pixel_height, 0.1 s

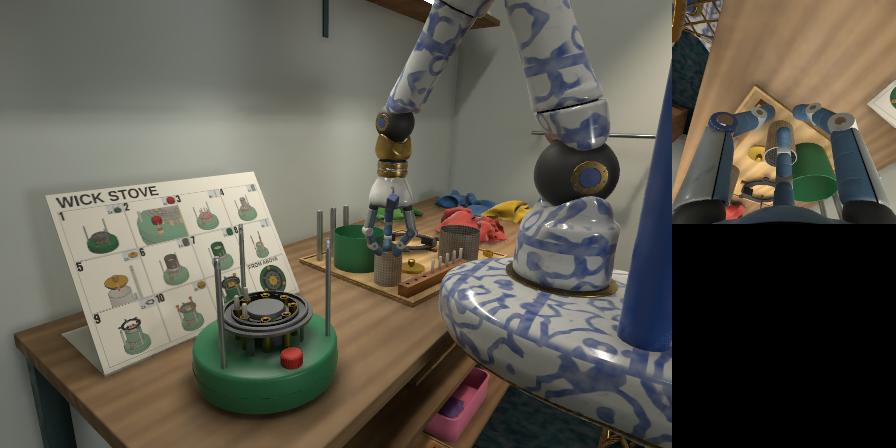R 110 263 818, -1 100 0, -82 -1 58, 24, tips 0 -20 147, 17 10 147, -17 10 147. Base. Camera 394, 0 25 97, 100 -1 0

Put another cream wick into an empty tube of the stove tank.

R403245123501501500500t500501500i500500500m500500500 B500500500
